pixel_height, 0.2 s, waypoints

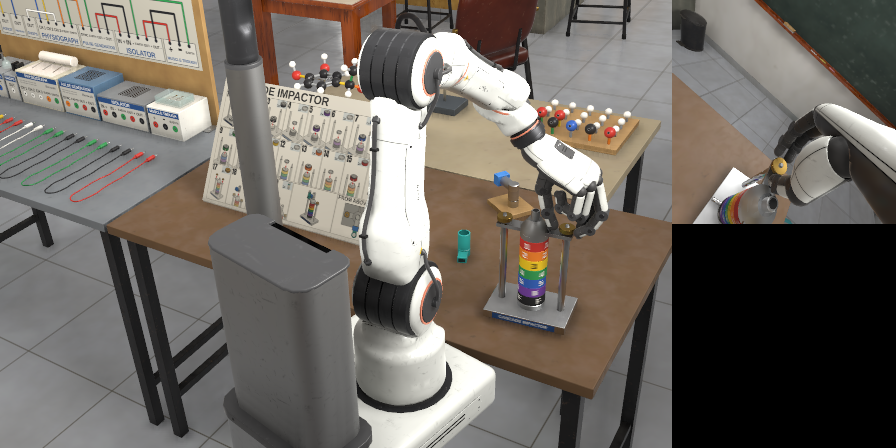R 384 853 1354, -1 100 0, 91 1 -41, 30, tips 21 41 177, 34 92 178, 9 92 178, -14 57 89, -31 57 80. Base. Camera 1083, -4 52 85, 100 7 0

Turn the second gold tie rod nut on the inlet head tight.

R566223231501454499491t500505500i500496501m500495500r500500504l501498505 B500500500
